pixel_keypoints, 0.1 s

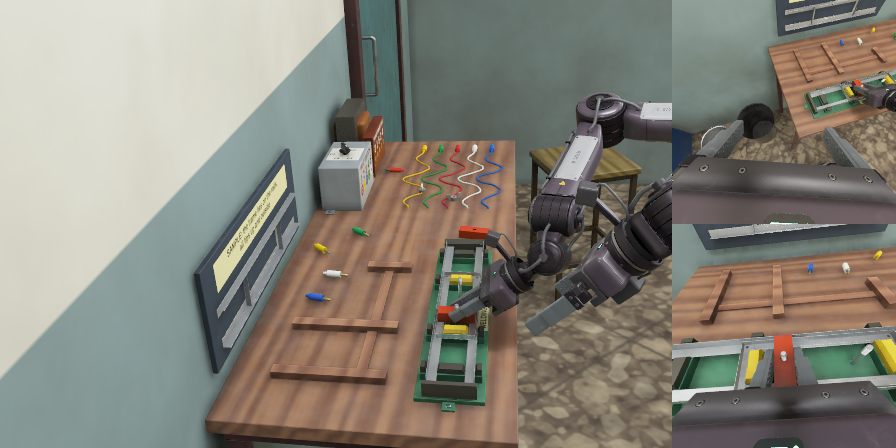R 234 167 1460, -74 52 43, 20 -44 87, 26. L 285 106 994, -54 57 62, 53 -34 77, 110. Base. Camera 854, -9 -90 -44

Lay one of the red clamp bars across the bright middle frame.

R671582500618641496620614505 L784544500728588500698651500 B500500500
